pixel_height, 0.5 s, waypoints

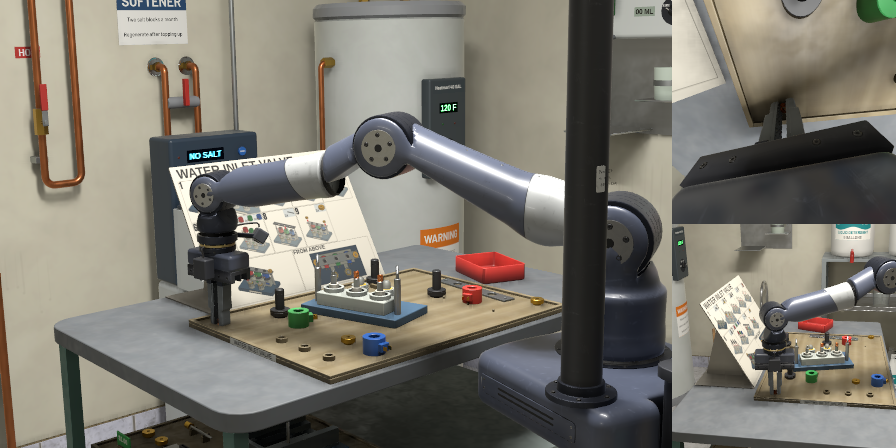R -214 477 1621, -1 100 0, 76 1 -65, 9. Base. Camera 501, 0 19 98, 100 2 0

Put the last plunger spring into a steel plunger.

R291252126500481500497
